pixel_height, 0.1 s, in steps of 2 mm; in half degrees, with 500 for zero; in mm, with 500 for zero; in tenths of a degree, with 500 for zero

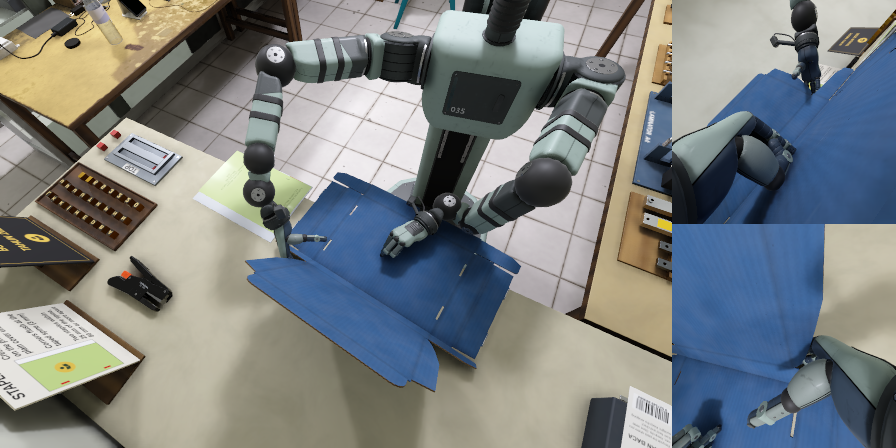R -99 739 318, 88 44 -20, -45 61 -65, 81, tips 13 -11 103, 18 89 104, 4 90 105, -10 91 102. L 71 798 347, -59 69 -43, 56 72 40, 0, tips 18 -37 67, 14 -40 105, 5 -36 63, -9 -34 56. Base. Camera 1606, -6 87 48, 100 6 0

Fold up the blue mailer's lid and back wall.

R314257433500500500500t501500500i500500500m500500500r500500500 L382256398499500499500t501501501i503513494m500499500r500501500 B500500500
